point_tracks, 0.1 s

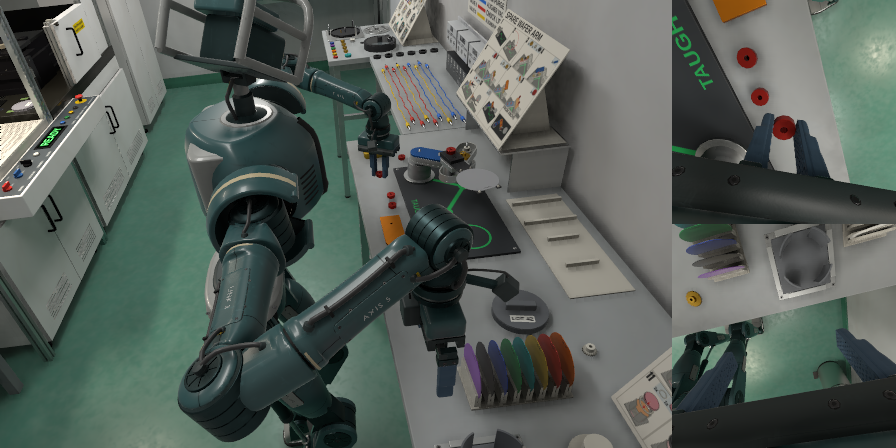R 138 180 699, 9 80 60, 8 59 -80, 110. L 130 -153 1465, 9 80 60, -88 -22 42, 23. Base. Camera 837, -9 -80 -60
0: (435.6, 290.0, 0.627)
1: (422.8, 316.4, 0.751)
2: (444.7, 390.7, 0.647)
10: (377.3, 134.7, 1.394)
11: (372.2, 170.1, 1.474)
12: (385.6, 172.7, 1.456)
base: (0.000, 0.000, 0.000)

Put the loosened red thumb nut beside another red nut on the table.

0: (435.7, 290.2, 0.627)
1: (422.9, 316.6, 0.751)
2: (444.8, 390.8, 0.647)
10: (370.7, 148.7, 1.415)
11: (368.8, 182.6, 1.495)
12: (376.5, 185.8, 1.478)
